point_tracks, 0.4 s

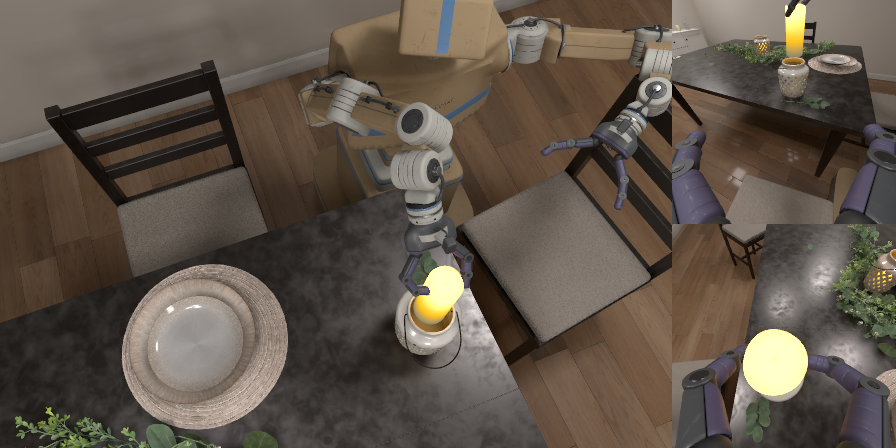R 191 119 1019, 25 88 39, -93 33 -15, 57, tips 0 -45 146, 0 29 130. L 525 -93 1215, -65 76 7, -71 -64 29, 126, tips 0 94 132, 0 -94 134. Camera 1294, 0 -41 -91
0: (428.3, 230.6, 0.972)
1: (459.7, 281.5, 1.025)
2: (421.1, 296.2, 1.013)
3: (0.000, -0.045, 0.146)
4: (0.000, 0.029, 0.130)
10: (615.7, 137.5, 1.207)
11: (549.9, 159.7, 1.236)
12: (606.6, 201.3, 1.194)
13: (0.000, 0.094, 0.132)
14: (0.000, -0.094, 0.134)

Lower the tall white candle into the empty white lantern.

0: (428.4, 230.2, 0.971)
1: (456.1, 282.6, 1.023)
2: (424.8, 294.5, 1.014)
3: (0.000, -0.025, 0.144)
4: (0.000, 0.012, 0.125)
10: (613.2, 139.6, 1.216)
11: (547.9, 161.6, 1.246)
12: (604.0, 203.0, 1.204)
13: (0.000, 0.094, 0.133)
14: (0.000, -0.094, 0.133)
